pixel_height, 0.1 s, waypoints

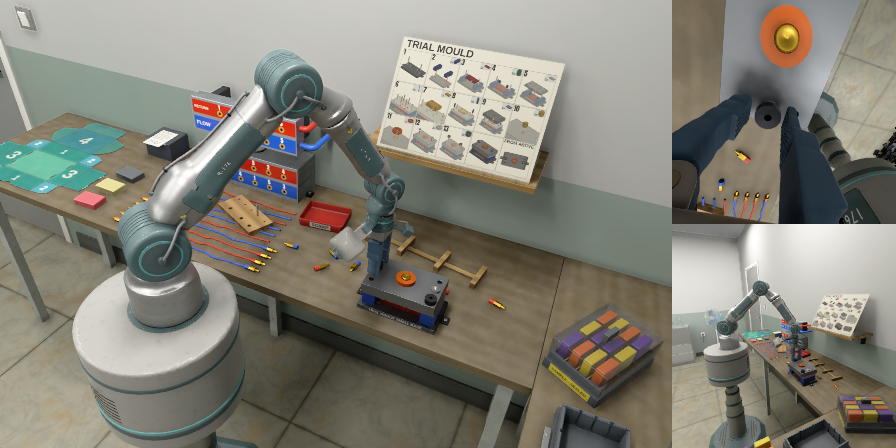R 120 939 1064, -4 100 -7, -46 -8 -89, 41. Camera 1059, 1 60 80, 100 -2 0

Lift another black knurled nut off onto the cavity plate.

R372266121500534500500
